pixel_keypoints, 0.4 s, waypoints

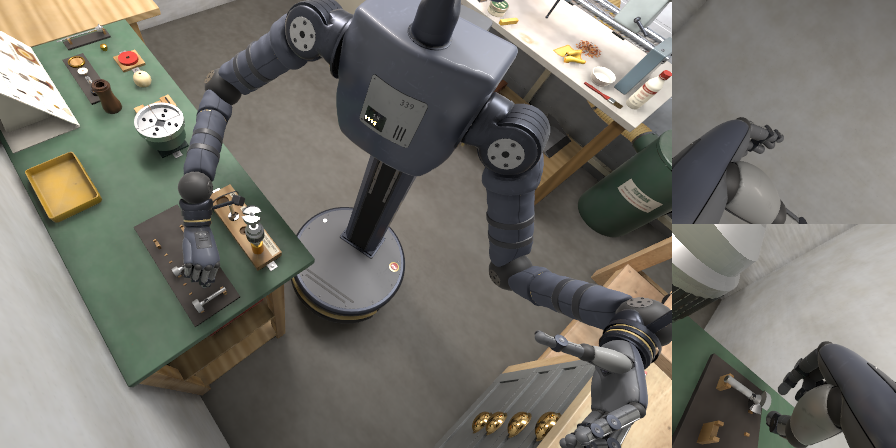R -323 131 877, -37 74 56, 50 67 -55, 10, tips 15 29 125, 15 65 125, 6 43 74, -10 40 66, -22 39 59. L 278 197 445, -99 -11 -12, 0 -76 66, 96, tips 15 12 123, 21 -106 124, 4 -106 125, -13 -107 122, -28 -104 102. Base. Camera 962, 12 -46 -88

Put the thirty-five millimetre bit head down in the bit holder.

R386544529364589503371606503t500500500i500500500m500500500r500500500l500500500 L809745500 B500500500
